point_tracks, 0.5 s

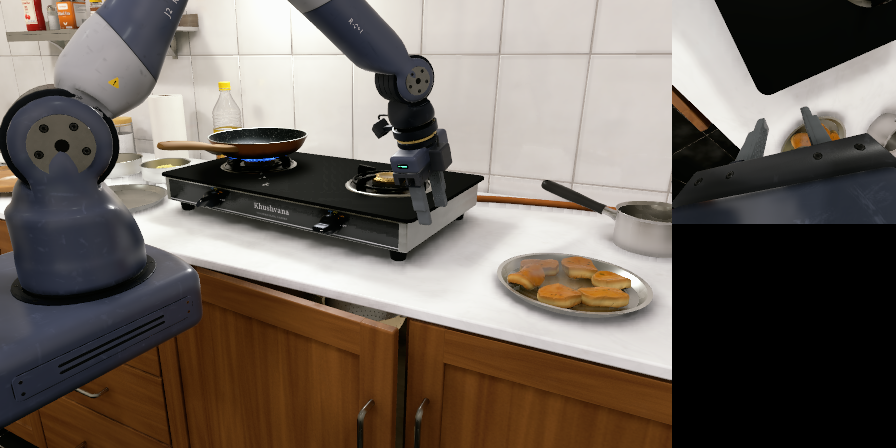R 162 -26 875, 27 85 46, 56 -52 64, 50. Base. Camera 1242, -1 -95 -33
0: (417.1, 141.6, 0.821)
1: (422.1, 218.1, 0.853)
2: (440.5, 197.1, 0.898)
base: (0.000, 0.000, 0.000)

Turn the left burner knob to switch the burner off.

0: (367.9, 131.5, 0.839)
1: (396.4, 201.9, 0.865)
2: (382.4, 187.5, 0.926)
